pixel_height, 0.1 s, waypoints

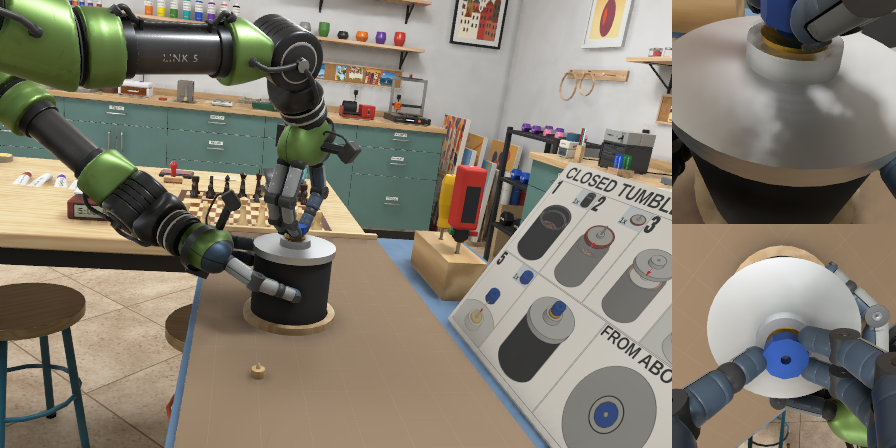R -32 207 760, -1 100 -1, -52 -2 -86, 20, tips 0 -19 144, 12 18 146, -12 17 145. L -41 287 757, 92 34 18, 18 1 -98, 102, tips 0 60 145, 12 -60 147, -12 -59 147. Camera 354, 3 26 97, 99 -11 0

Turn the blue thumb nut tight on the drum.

R295222147502415499506t500498500i500504500m500504500 L283279063500501502485t500460498i500532500m500532500
